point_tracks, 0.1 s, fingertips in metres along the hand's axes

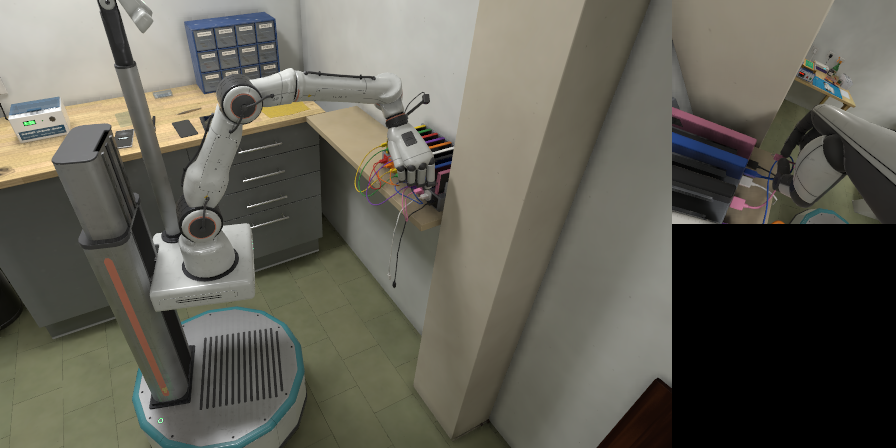R 252 -114 1326, 18 72 67, 33 60 -73, 0, tips 24 53 154, 26 77 156, 9 64 88, -14 61 80, -31 59 72. Base. Camera 1728, -1 -79 -61
0: (417.5, 151.6, 1.246)
1: (418.1, 183.1, 1.334)
2: (421.3, 186.7, 1.319)
3 thumb: (0.024, 0.053, 0.154)
4 index: (0.026, 0.077, 0.156)
5 middle: (0.009, 0.064, 0.088)
6 ring: (-0.014, 0.061, 0.080)
7 little: (-0.031, 0.059, 0.072)
base: (0.000, 0.000, 0.000)

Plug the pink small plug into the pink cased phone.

0: (421.9, 153.3, 1.252)
1: (422.5, 184.3, 1.341)
2: (425.8, 188.0, 1.326)
3 thumb: (0.027, 0.066, 0.147)
4 index: (0.028, 0.066, 0.151)
5 middle: (0.009, 0.063, 0.089)
6 ring: (-0.015, 0.060, 0.079)
7 little: (-0.030, 0.059, 0.073)
